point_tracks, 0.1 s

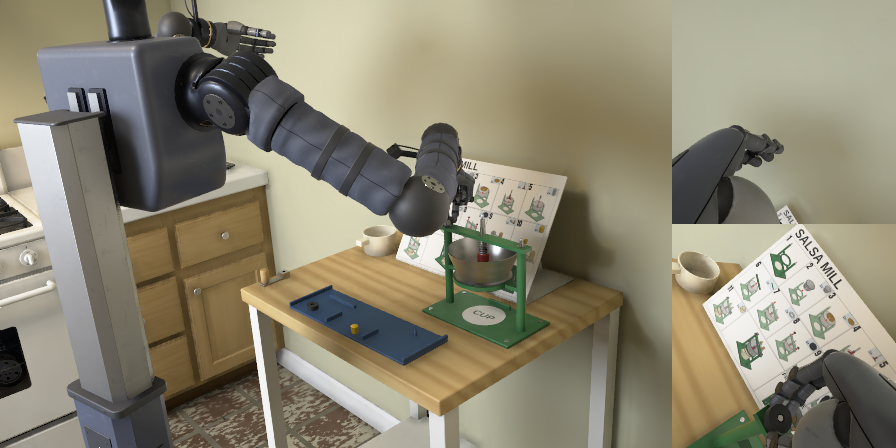R 244 -12 1447, 8 94 32, 38 -33 86, 19, tips 13 29 124, 24 63 126, 5 62 125, -10 41 62, -21 39 57. L -158 -439 1554, 99 10 3, 1 17 -98, 96, tips 15 12 123, 21 -106 124, 4 -106 125, -13 -107 122, -28 -104 102. Base. Camera 693, -8 -94 -33
0: (445.4, 164.2, 1.408)
1: (444.9, 220.5, 1.430)
2: (449.1, 214.9, 1.463)
3: (0.013, 0.029, 0.124)
4: (0.024, 0.063, 0.126)
5: (0.005, 0.062, 0.125)
6: (-0.010, 0.041, 0.062)
7: (-0.021, 0.039, 0.057)
10: (216.3, 30.1, 1.551)
11: (265.2, 32.9, 1.497)
12: (269.6, 38.1, 1.611)
13: (0.015, 0.012, 0.123)
14: (0.021, -0.106, 0.124)
15: (0.004, -0.106, 0.125)
16: (-0.013, -0.107, 0.122)
17: (-0.028, -0.104, 0.102)
base: (0.000, 0.000, 0.000)

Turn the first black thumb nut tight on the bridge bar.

0: (445.0, 164.3, 1.408)
1: (443.1, 219.2, 1.440)
2: (449.7, 216.3, 1.455)
3: (0.017, 0.050, 0.118)
4: (0.021, 0.049, 0.122)
5: (0.005, 0.053, 0.122)
6: (-0.010, 0.041, 0.060)
7: (-0.020, 0.040, 0.055)
10: (216.3, 30.1, 1.551)
11: (265.2, 32.9, 1.497)
12: (269.6, 38.1, 1.612)
